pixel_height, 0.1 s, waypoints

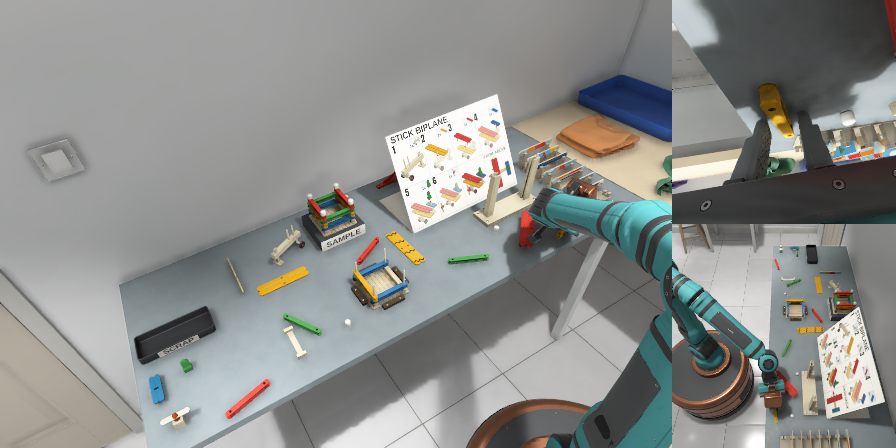R 594 884 894, 55 72 43, -62 0 78, 28. Base. Camera 902, -6 67 74, 100 9 0

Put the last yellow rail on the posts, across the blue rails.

R567224018500500501472 B500500500
